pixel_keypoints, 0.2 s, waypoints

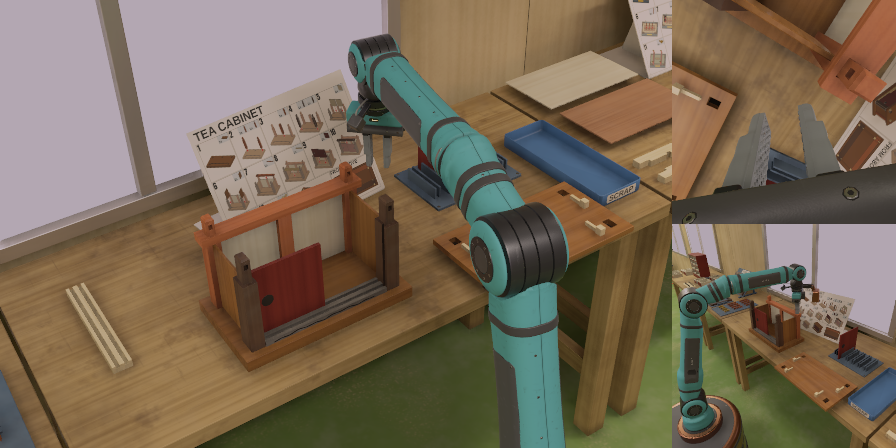R 85 -129 1834, 6 80 60, -96 -11 24, 24. Base. Camera 2042, -5 -80 -59

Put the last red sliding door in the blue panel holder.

R521347475534429474513423477 B500500500
